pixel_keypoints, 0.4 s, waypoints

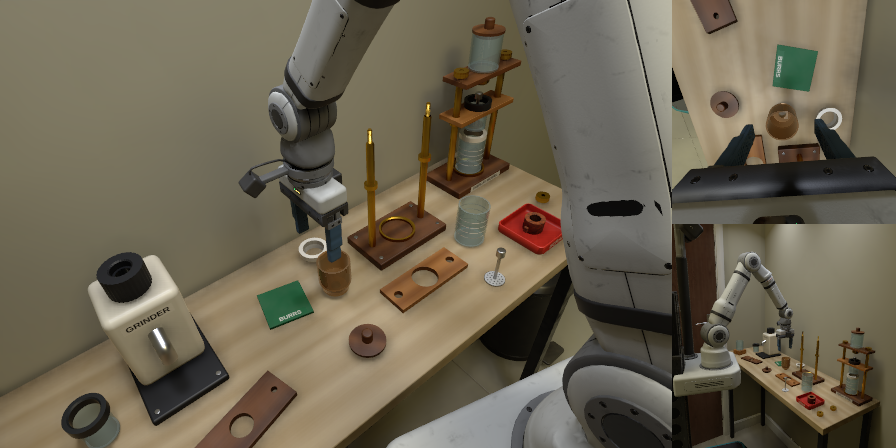R -29 23 696, 6 75 65, -61 -49 62, 77. Camera 608, -7 -75 -65

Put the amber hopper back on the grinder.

R490447542515556541477513534
